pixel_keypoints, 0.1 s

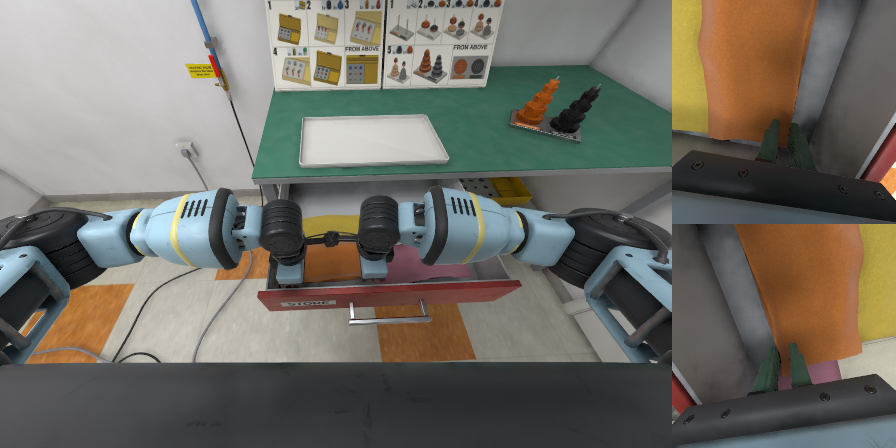R 75 117 555, 0 58 82, -4 -82 58, 15. L -89 127 546, 1 59 81, 4 81 -59, 15. Base. Head 0 54. Camera 1240, 0 -58 -81

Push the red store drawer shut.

R535535497 L454541497 B500500500
